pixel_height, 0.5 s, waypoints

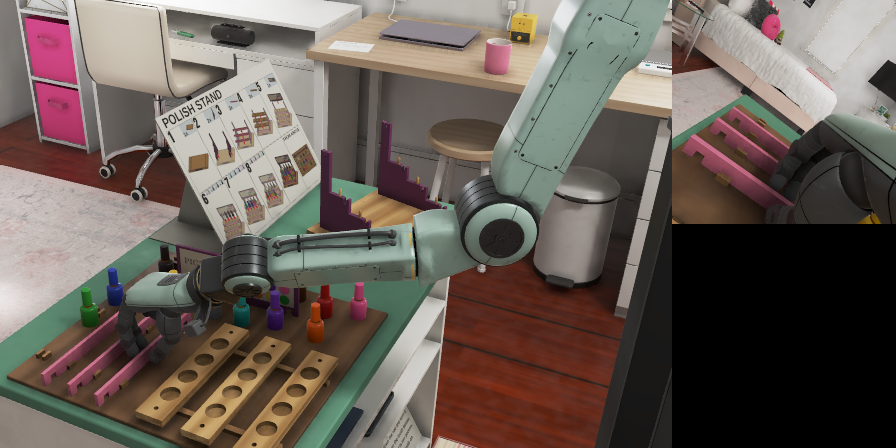R -277 770 985, -23 97 11, -87 -25 41, 14, tips 19 40 148, 30 73 150, 9 73 149, -13 49 80. Base. Camera 803, 1 48 88, 100 -2 0

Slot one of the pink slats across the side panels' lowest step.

R146348031500500500493t500503500i500495500m500496500r500500500 B500500500
